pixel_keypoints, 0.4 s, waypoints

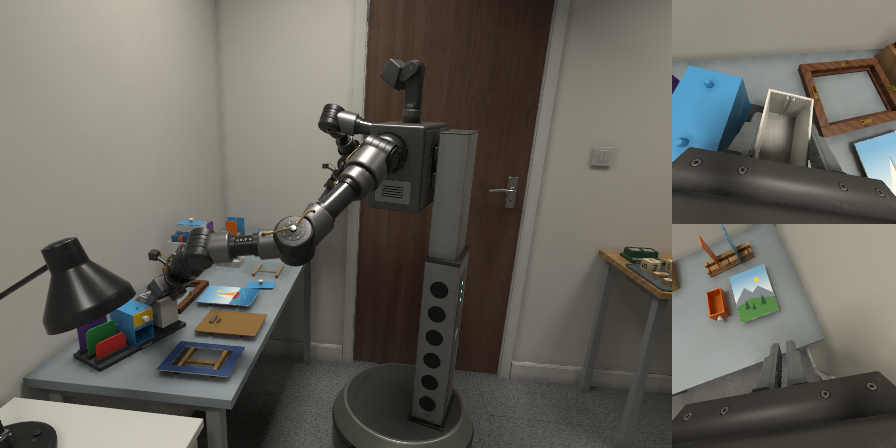R -68 -120 2036, -58 73 37, 27 -26 93, 8. L -510 220 1222, -61 59 52, 50 -23 84, 56. Base. Camera 1397, 3 -96 -28

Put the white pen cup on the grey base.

R499432500484462497486460503 L340586503333612500313625506 B500500500
